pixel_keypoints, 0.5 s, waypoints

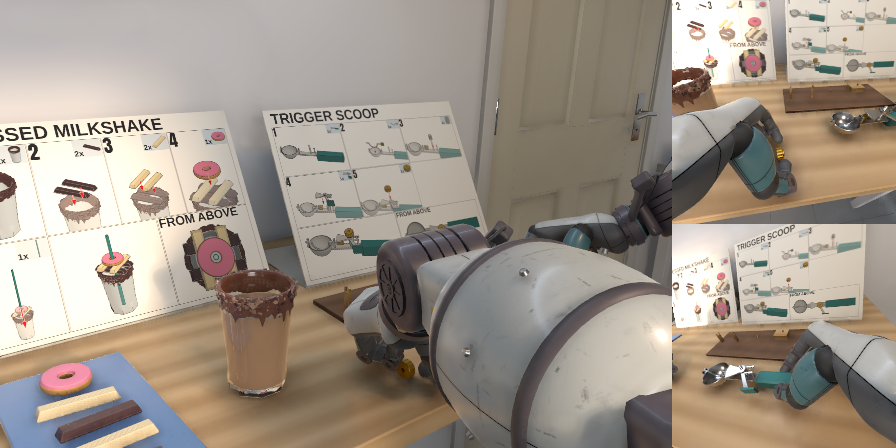R 292 103 973, -58 79 -18, -58 -24 78, 8, tips 22 38 153, 24 77 155, 9 55 78. L 88 174 764, 33 75 58, 72 20 -66, 19, tips 24 -31 133, 25 -86 135, 9 -54 92. Camera 396, 2 -96 -29

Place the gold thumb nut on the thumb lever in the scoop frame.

R728506500694602503683595497t505533487i506469486m500499500 L522664480586720503560703503t500500500i500500500m500500500
